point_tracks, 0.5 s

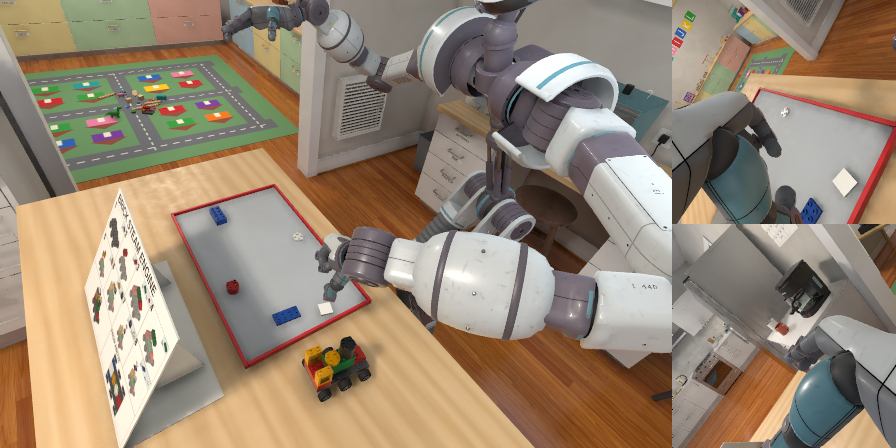R -250 -550 1043, -29 79 -54, -96 -21 21, 119, tips 21 -14 152, 30 130 154, 6 130 155. L -27 126 816, -41 67 62, 12 71 -69, 23, tips 24 -28 133, 25 -89 135, 9 -54 93. Base. Camera 783, 10 -73 -67
0: (264.7, 12.6, 1.107)
1: (270.6, 34.9, 1.029)
2: (226.9, 30.2, 1.057)
3: (0.021, -0.014, 0.152)
4: (0.030, 0.130, 0.154)
5: (0.006, 0.130, 0.155)
10: (345.6, 244.9, 0.742)
11: (323.9, 286.5, 0.801)
12: (322.1, 270.8, 0.831)
13: (0.024, -0.028, 0.133)
14: (0.025, -0.089, 0.135)
15: (0.009, -0.054, 0.093)
base: (0.000, 0.000, 0.000)

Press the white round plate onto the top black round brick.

0: (264.8, 12.6, 1.108)
1: (270.7, 34.9, 1.029)
2: (227.1, 30.3, 1.057)
10: (322.5, 201.3, 0.849)
11: (305.7, 240.9, 0.909)
12: (306.1, 228.6, 0.941)
13: (0.024, -0.027, 0.133)
15: (0.009, -0.054, 0.092)
